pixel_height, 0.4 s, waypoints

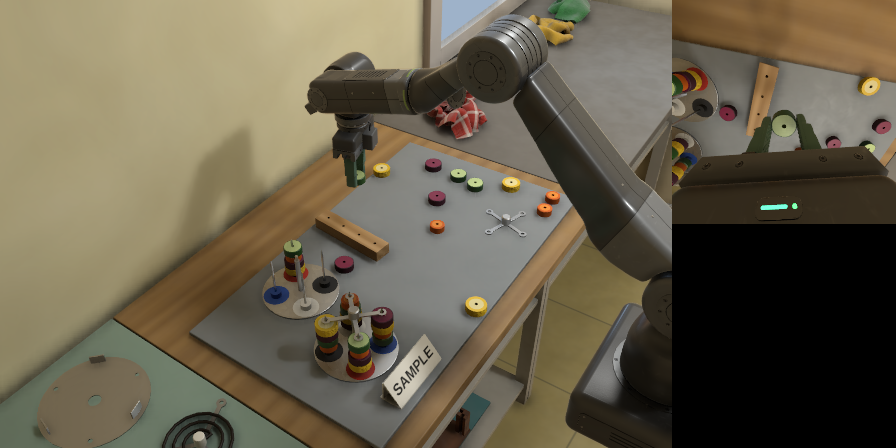R -13 845 1189, 0 100 0, 38 0 93, 35. Base. Camera 983, -4 63 77, 100 6 0

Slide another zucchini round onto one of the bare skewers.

R308210144500500500499 B500500500
